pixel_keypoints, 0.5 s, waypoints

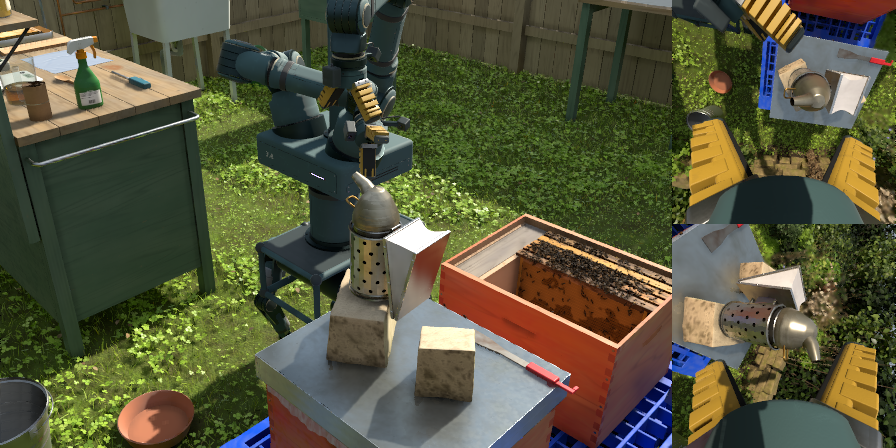R 86 -139 1540, 13 82 -55, 18 -57 -80, 87. L 26 -219 1391, 2 87 48, 69 34 -64, 87. Camera 1620, -2 -87 -48

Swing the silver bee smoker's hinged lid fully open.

R545377484547462483558416482 L499270536518358528502358505
